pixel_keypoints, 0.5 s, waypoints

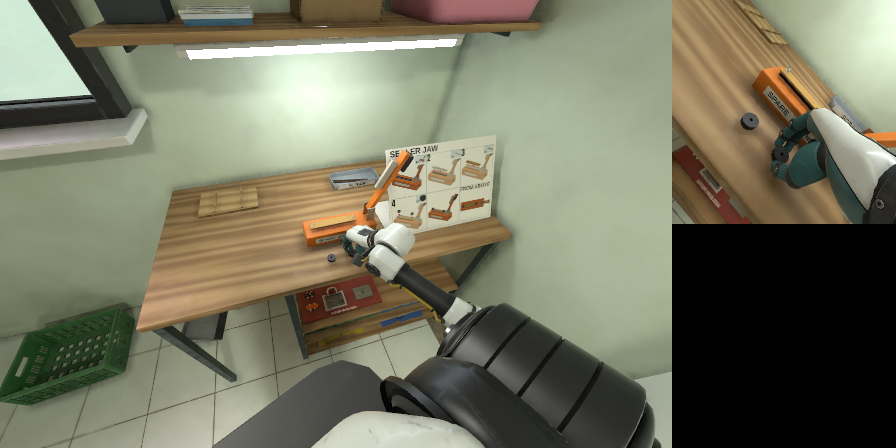R 53 91 780, -11 59 80, -59 -69 43, 19, tips 15 29 124, 24 63 125, 6 64 125, -10 40 63, -21 39 57. Base. Head -34 45. Camera 1450, 2 -68 -73

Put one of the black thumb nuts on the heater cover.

R522504485518541491514533483t501515496i499492498m500494498r500500495l500501495 B500500500 E501500
